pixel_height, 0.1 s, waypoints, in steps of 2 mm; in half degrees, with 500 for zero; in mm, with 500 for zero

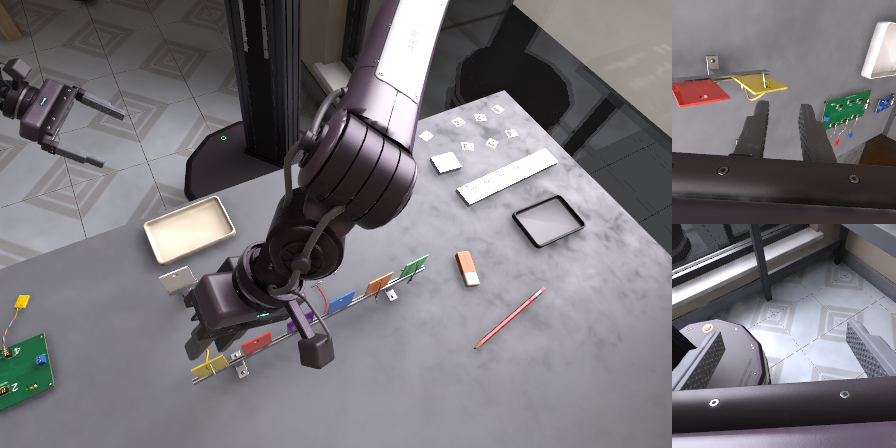R -378 603 525, 85 52 -3, -3 -1 -100, 110. L -103 482 115, -51 81 -28, -71 -59 -39, 26. Camera 1410, 8 86 51, 100 -9 0

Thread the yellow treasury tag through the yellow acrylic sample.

R107136403 L212350464499501499500
